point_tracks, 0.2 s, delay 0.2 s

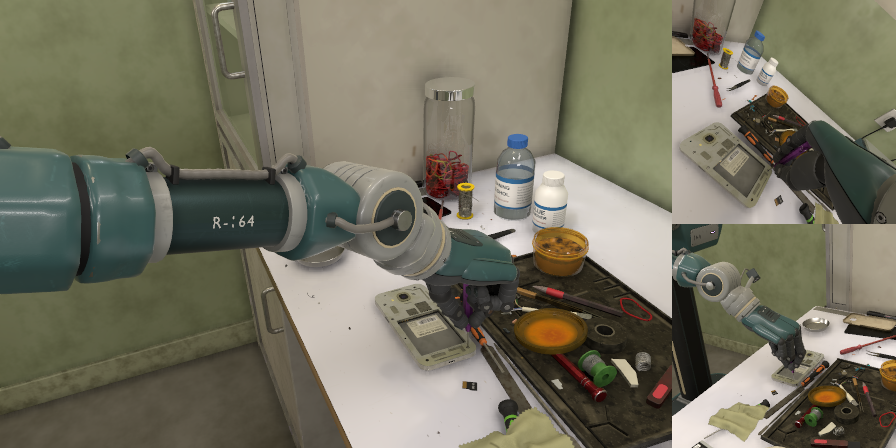R 137 96 604, 17 81 56, 85 -41 32, 0, tips 15 42 124, 24 56 126, 6 53 125, -10 41 62, -21 40 56. Camera 447, -8 -87 -49
0: (458.3, 222.6, 0.536)
1: (456.5, 318.2, 0.601)
2: (471.2, 309.6, 0.607)
3: (0.015, 0.042, 0.124)
4: (0.024, 0.056, 0.126)
5: (0.006, 0.053, 0.125)
6: (-0.010, 0.041, 0.062)
7: (-0.021, 0.040, 0.056)

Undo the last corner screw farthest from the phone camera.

0: (467.9, 228.5, 0.533)
1: (461.4, 324.5, 0.598)
2: (469.4, 312.1, 0.610)
3: (0.015, 0.045, 0.123)
4: (0.023, 0.051, 0.124)
5: (0.006, 0.054, 0.125)
